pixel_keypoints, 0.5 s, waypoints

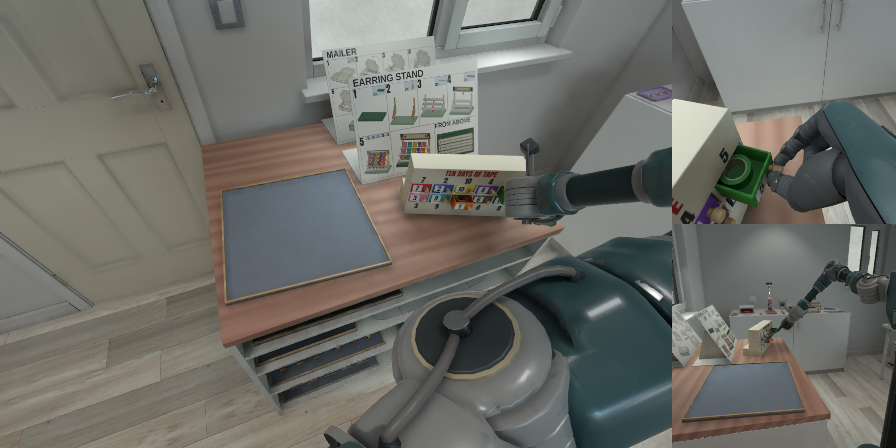R 449 -48 716, 3 4 100, 100 4 -4, 0, tips 16 37 124, 17 57 125, 7 45 63, -10 43 56, -22 42 51. Base. Head -50 48. Camera 1421, 0 -67 -74

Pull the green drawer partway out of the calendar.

R722463488681472490690473490t501526488i505474487m500500500r500499500l500500500 B500500500
